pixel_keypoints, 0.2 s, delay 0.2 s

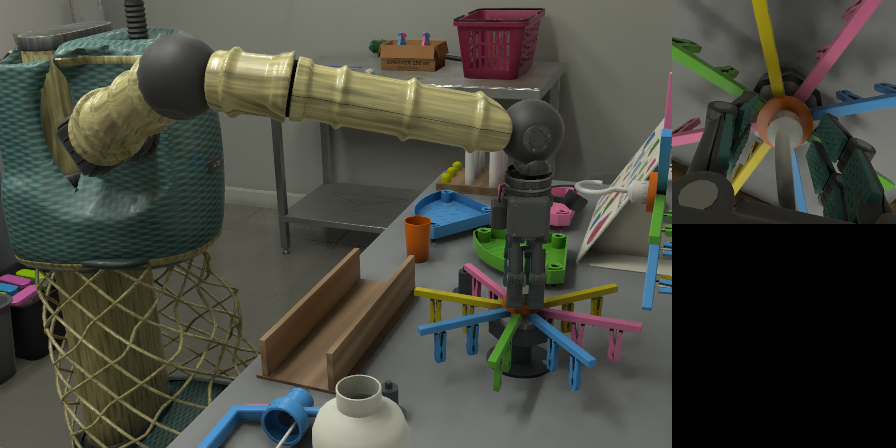R 272 91 1105, 4 93 35, -15 36 -92, 60. Camera 615, -5 -93 -36

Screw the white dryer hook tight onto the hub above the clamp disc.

R688475500683583483686600517
